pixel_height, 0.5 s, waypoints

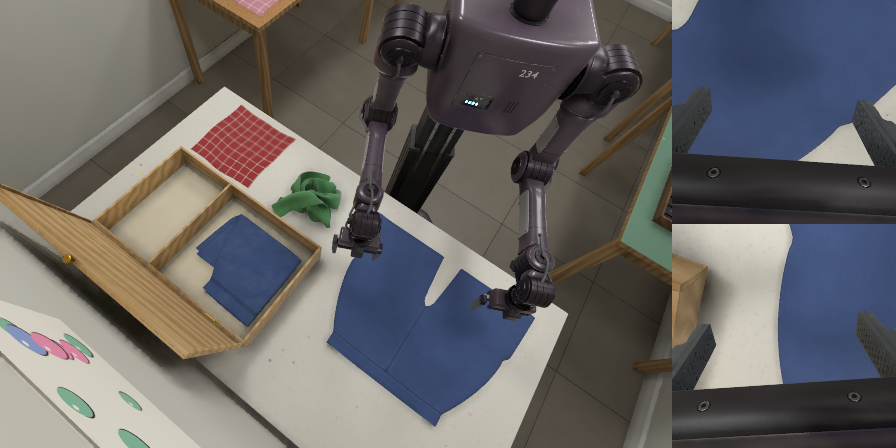R 146 1046 395, 0 100 0, 99 0 -17, 110. L 550 1043 231, 0 100 0, 99 0 -17, 110. Base. Camera 1208, 8 90 42, 100 -9 0

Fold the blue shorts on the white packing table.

R354251163500500500500 L493309165500500500500 B573608539
